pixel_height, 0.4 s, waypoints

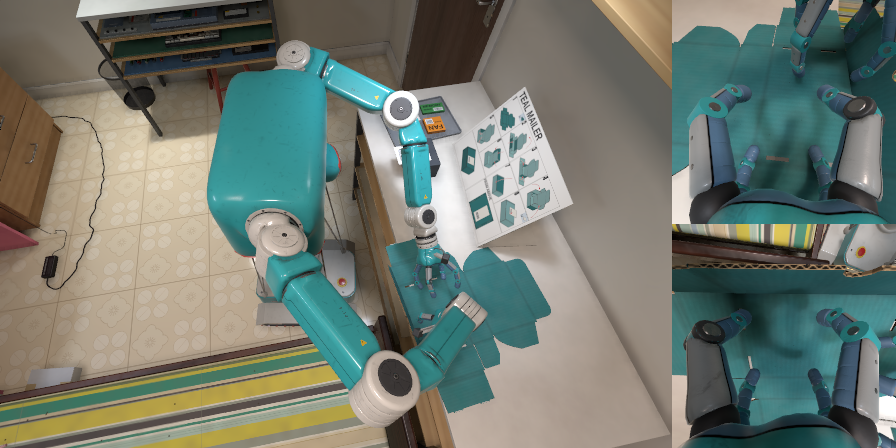R 272 968 170, -1 100 1, 48 0 88, 92, tips 0 -53 123, 53 0 123, 0 53 123, -53 0 123. L 288 971 298, 29 61 -74, -50 -56 -66, 93, tips 0 53 123, 53 0 123, 0 -53 123, -53 0 123. Base. Camera 1014, -1 89 46, 100 1 0

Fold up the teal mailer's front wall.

R437330032500500500501t500500500i500500500m500500500r500500500 L435285030500500501524t500500501i501500500m500475494r474500493 B500500500
